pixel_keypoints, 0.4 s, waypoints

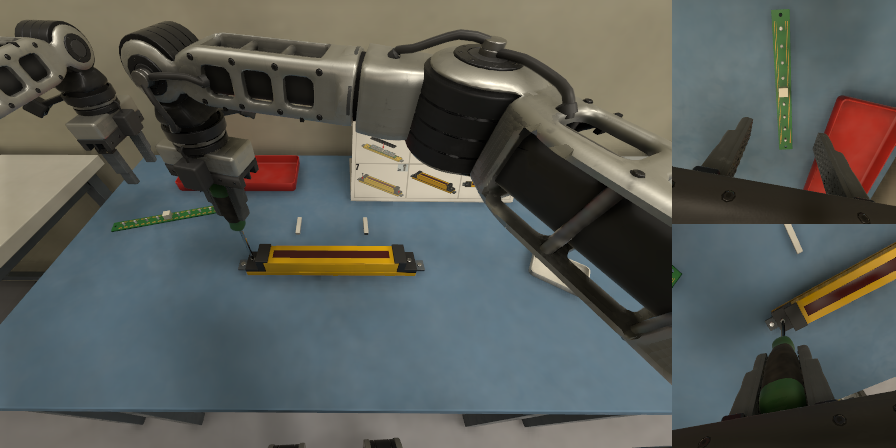R -169 -24 417, 0 66 75, 96 20 -18, 29. L -401 -117 528, 0 66 75, 0 -75 66, 63. Base. Head -2 49. Camera 471, 0 -66 -75

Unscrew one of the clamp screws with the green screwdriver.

R366371490382476474408471508 L265326500 B500500500
